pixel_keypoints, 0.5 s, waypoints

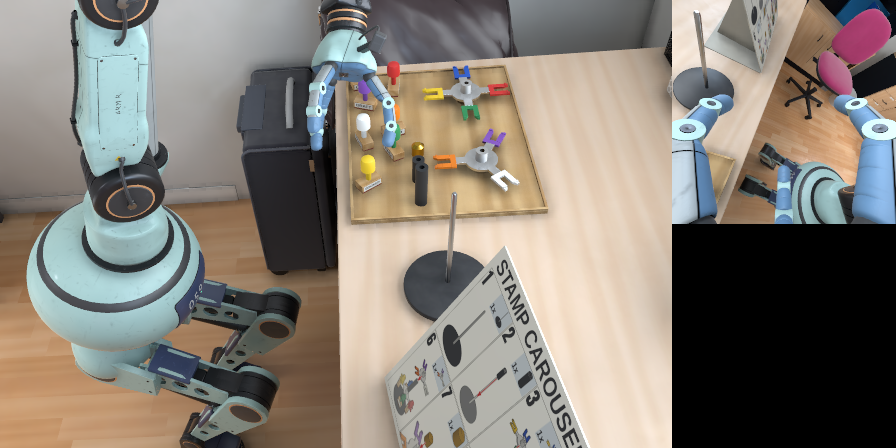R 5 -131 1014, -7 99 -8, -100 -7 1, 124, tips 0 -70 147, 60 35 147, -60 35 147. Base. Camera 1644, -7 -67 -74

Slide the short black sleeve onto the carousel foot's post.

R537243508553372519486350545t500513500i481489500m519489500 B500500500
